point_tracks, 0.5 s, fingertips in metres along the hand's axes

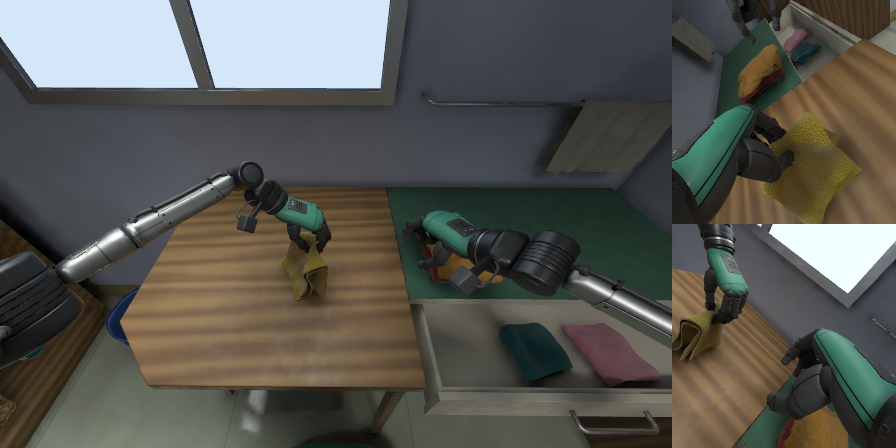R 155 50 528, -24 45 86, -38 -86 34, 28, tips 15 17 124, 15 77 126, 6 44 74, -10 40 66, -21 39 60. L -60 57 624, 3 71 70, -100 5 -1, 5, tips 17 -43 122, 20 -63 126, 4 -62 126, -13 -56 122, -27 -57 109. Base. Head 0 41. Camera 1375, 0 -71 -70
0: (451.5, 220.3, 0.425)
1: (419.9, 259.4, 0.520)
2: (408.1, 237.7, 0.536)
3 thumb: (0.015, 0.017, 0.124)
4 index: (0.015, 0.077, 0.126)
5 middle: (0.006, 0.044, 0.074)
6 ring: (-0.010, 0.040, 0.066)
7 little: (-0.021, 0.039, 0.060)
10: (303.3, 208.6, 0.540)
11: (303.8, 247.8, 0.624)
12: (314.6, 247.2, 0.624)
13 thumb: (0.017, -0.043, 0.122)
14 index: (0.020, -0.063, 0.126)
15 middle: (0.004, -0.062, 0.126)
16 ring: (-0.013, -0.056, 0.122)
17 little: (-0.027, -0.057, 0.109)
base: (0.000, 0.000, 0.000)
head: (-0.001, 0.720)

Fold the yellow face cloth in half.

0: (451.5, 220.2, 0.425)
1: (419.9, 259.3, 0.520)
2: (408.1, 237.6, 0.536)
4 index: (0.015, 0.076, 0.126)
6 ring: (-0.010, 0.041, 0.066)
7 little: (-0.021, 0.039, 0.059)
10: (299.4, 200.8, 0.501)
11: (303.0, 243.7, 0.584)
12: (312.2, 243.1, 0.584)
13 thumb: (0.019, -0.070, 0.107)
14 index: (0.020, -0.040, 0.117)
15 middle: (0.005, -0.051, 0.121)
16 ring: (-0.013, -0.055, 0.122)
17 little: (-0.027, -0.056, 0.109)
